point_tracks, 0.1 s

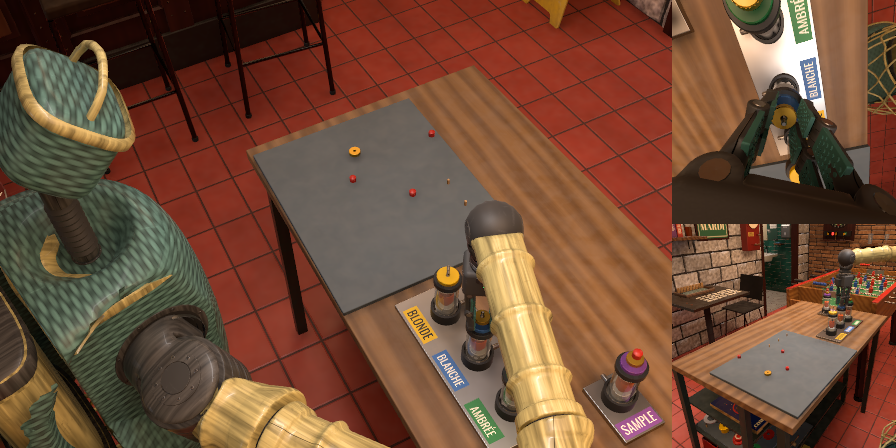R 256 156 1318, 7 65 76, -99 -4 13, 25. Base. Camera 2124, -7 -65 -76
0: (487.1, 271.4, 1.227)
1: (494.7, 313.1, 1.315)
2: (468.8, 311.8, 1.321)
base: (0.000, 0.000, 0.000)

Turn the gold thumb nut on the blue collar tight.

0: (487.3, 271.1, 1.228)
1: (491.5, 316.4, 1.312)
2: (472.4, 308.1, 1.326)
